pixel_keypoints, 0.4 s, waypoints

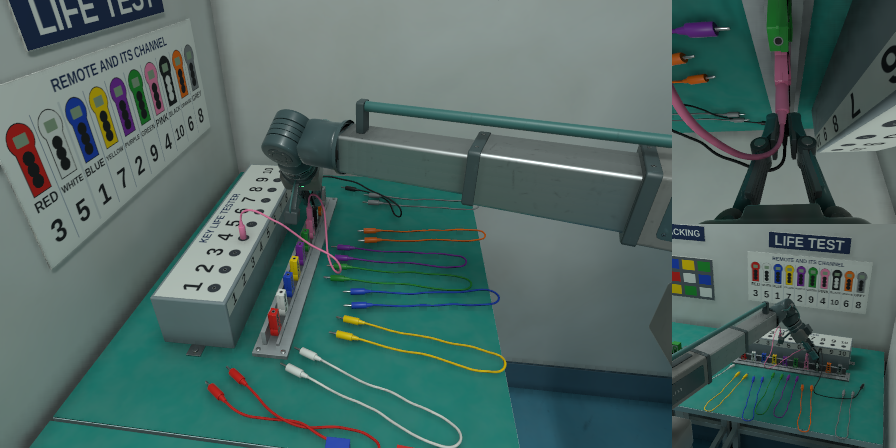R -50 -54 936, 12 37 92, -99 -5 15, 10. Base. Camera 538, -4 -85 -53

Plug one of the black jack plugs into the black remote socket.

R465429511480469510471468508 B500500500
